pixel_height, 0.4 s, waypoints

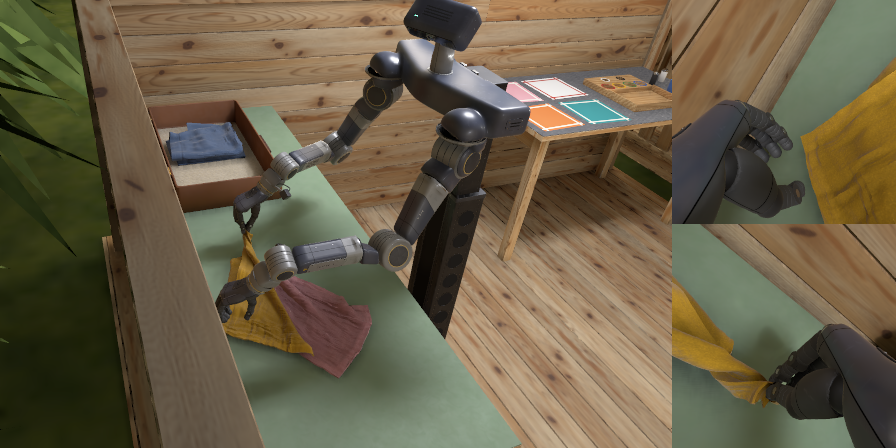R -195 1082 1479, -7 100 -3, -92 -8 -38, 0, tips 20 42 125, 22 55 127, 5 40 122, -13 47 122, -27 49 109. L -165 1077 1091, 0 100 0, 99 0 -17, 34, tips 15 -22 124, 21 -71 125, 4 -71 125, -12 -72 121, -27 -74 109. Base. Camera 1165, 5 58 82, 100 -9 0

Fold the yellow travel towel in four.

R247230083499499502500t502544471i496468484m501494495r500501500l500501500 L237313088500498500501t500500500i500500500m500498499r500500500l500500500 B502481501
